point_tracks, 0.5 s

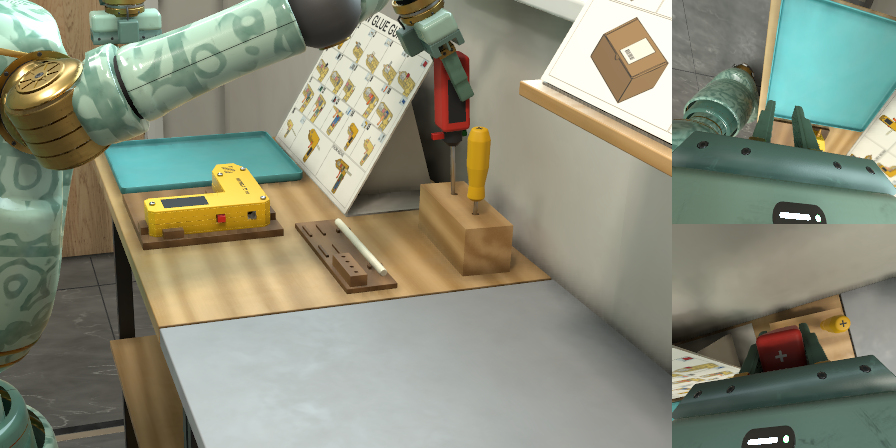R 174 -196 1569, 44 79 43, 24 36 -90, 42. L -345 -233 1835, -1 93 36, 96 -9 28, 25. Base. Camera 616, 2 -93 -36
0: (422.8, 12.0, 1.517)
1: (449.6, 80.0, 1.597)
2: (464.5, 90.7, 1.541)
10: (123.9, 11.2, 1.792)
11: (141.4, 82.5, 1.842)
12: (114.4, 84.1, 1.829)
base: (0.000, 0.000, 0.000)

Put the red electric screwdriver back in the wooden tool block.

0: (432.3, 43.3, 1.529)
1: (455.6, 111.2, 1.606)
2: (467.9, 121.9, 1.560)
10: (125.1, 11.6, 1.793)
11: (142.4, 82.9, 1.842)
12: (115.4, 84.5, 1.830)
